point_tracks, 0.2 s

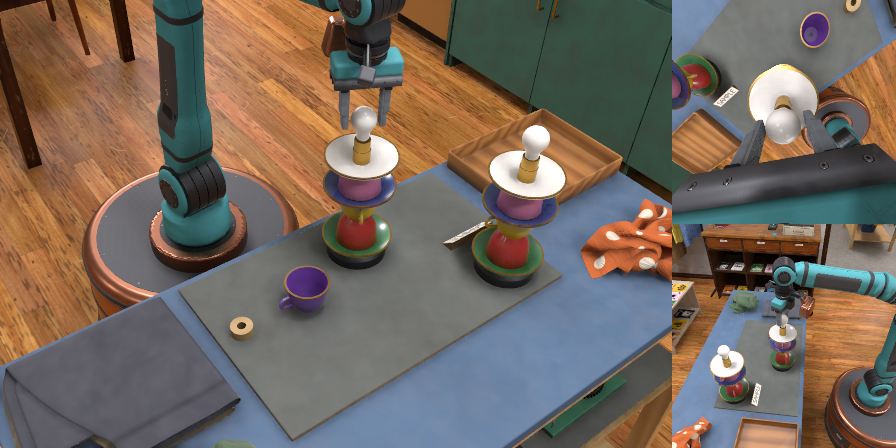R 46 -176 1253, -3 74 67, -98 11 -15, 53. Camera 1022, 3 -74 -67
0: (366.1, 54.5, 1.172)
1: (383.5, 116.3, 1.258)
2: (341.0, 120.0, 1.247)

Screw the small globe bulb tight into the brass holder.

0: (366.3, 54.7, 1.172)
1: (380.8, 112.7, 1.267)
2: (343.7, 124.1, 1.239)
